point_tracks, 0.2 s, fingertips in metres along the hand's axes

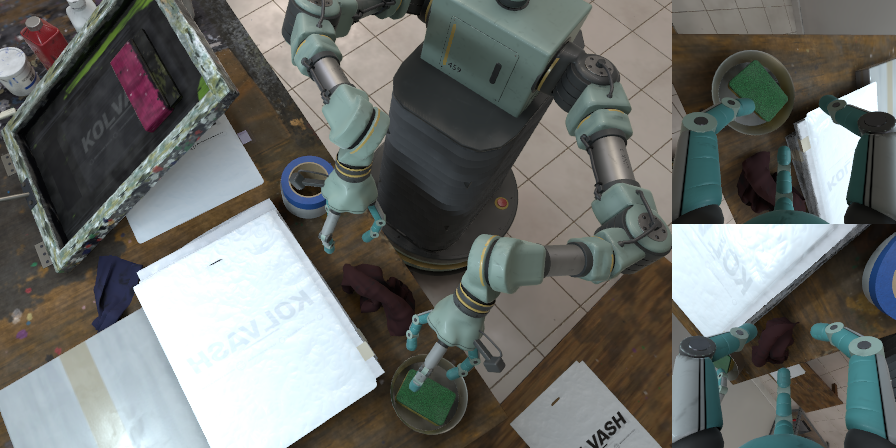R 14 16 959, -9 68 72, 56 -57 60, 69, tips 0 -43 146, 37 21 147, -37 21 146. L 157 242 888, -34 78 53, -50 33 -80, 81, tips 0 53 147, 39 -23 147, -41 -23 147. Camera 1029, 0 -40 -91
0: (349.6, 183.5, 0.872)
1: (328.7, 246.1, 0.932)
2: (355.4, 218.0, 0.986)
3 thumb: (0.000, -0.043, 0.146)
4 index: (0.037, 0.021, 0.147)
5 middle: (-0.037, 0.021, 0.146)
10: (459.8, 316.6, 0.825)
11: (416.0, 381.6, 0.848)
12: (437.4, 349.3, 0.929)
13 thumb: (0.000, 0.053, 0.147)
14 index: (0.039, -0.023, 0.147)
15 middle: (-0.041, -0.023, 0.147)

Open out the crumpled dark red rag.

0: (349.7, 183.7, 0.872)
1: (328.6, 246.3, 0.932)
2: (355.5, 218.0, 0.986)
4 index: (0.038, 0.021, 0.147)
5 middle: (-0.038, 0.021, 0.147)
10: (456.5, 299.1, 0.819)
11: (412.7, 356.1, 0.867)
12: (439.3, 326.2, 0.930)
13 thumb: (0.000, 0.049, 0.147)
14 index: (0.037, -0.021, 0.147)
15 middle: (-0.038, -0.022, 0.147)
